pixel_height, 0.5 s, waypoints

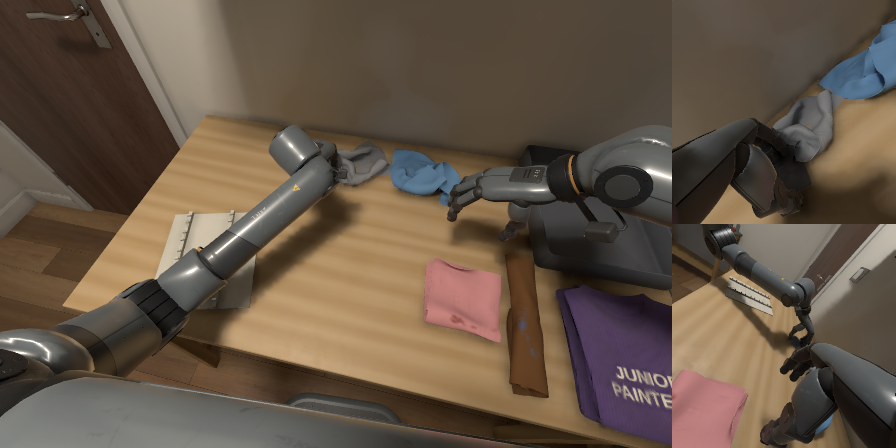R 251 439 310, -3 100 3, -84 -4 54, 72, tips 17 3 124, 28 91 125, 6 92 125, -17 91 121. L -25 558 534, 3 100 9, -27 9 -96, 50, tips 17 -13 124, 27 -80 125, 6 -80 124, -16 -80 121. Base. Head 8 55. Camera 580, 0 82 57, 100 0 0

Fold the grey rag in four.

R479222141t500500500i500500500m500499500r500500500 L325177019500500500499t500500500i500500500m500500500r500500500
